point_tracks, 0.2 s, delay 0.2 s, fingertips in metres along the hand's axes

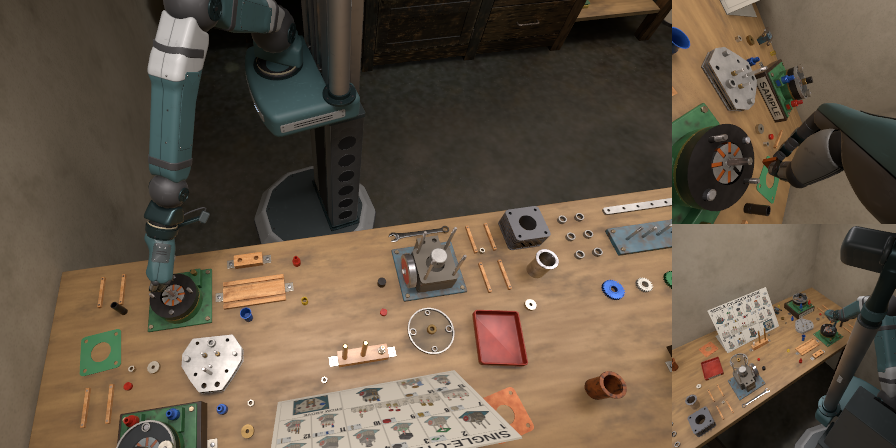R -408 139 929, -43 56 71, 13 82 -56, 0, tips 15 39 124, 17 53 125, 6 45 63. Base. Camera 1014, -1 -49 -87
0: (164.4, 257.9, 0.844)
1: (157.8, 279.8, 0.935)
2: (156.8, 287.7, 0.924)
3 thumb: (0.015, 0.039, 0.124)
4 index: (0.017, 0.053, 0.125)
5 middle: (0.006, 0.045, 0.063)
base: (0.000, 0.000, 0.000)

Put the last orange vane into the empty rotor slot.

0: (168.2, 267.4, 0.887)
1: (160.8, 287.1, 0.977)
2: (159.8, 294.7, 0.966)
3 thumb: (0.016, 0.049, 0.120)
4 index: (0.018, 0.042, 0.120)
5 middle: (0.006, 0.045, 0.062)
